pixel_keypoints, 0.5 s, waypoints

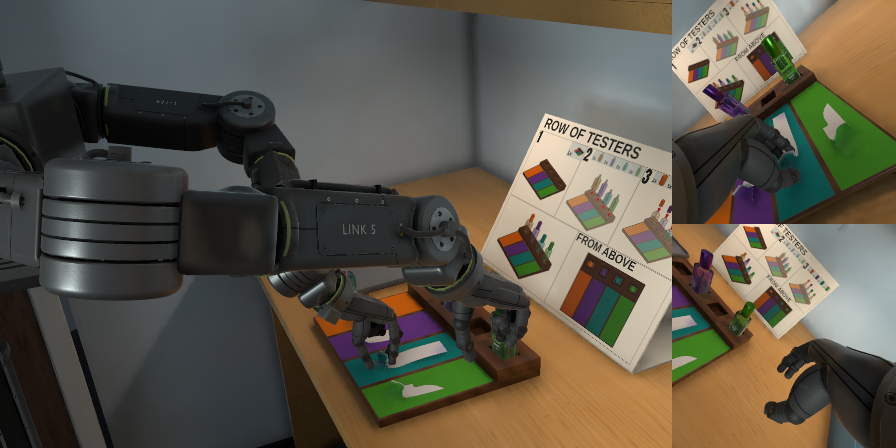R 174 137 762, 12 91 39, 87 -29 40, 39, tips 12 13 104, 20 65 105, 5 65 105, -8 33 55, -18 33 50. L 65 198 992, 14 93 33, -90 26 -35, 20, tips 13 -22 105, 21 -54 107, 4 -55 106, -8 -34 52, -18 -33 47. Base. Camera 604, -12 -91 -39

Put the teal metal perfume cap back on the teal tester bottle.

R647536500632690501669664499t500500500i500499500m500499500r500500500l500500500 L528591498521710495556690502t500509500i499490498m501489499r500500503l500500503 B500500500
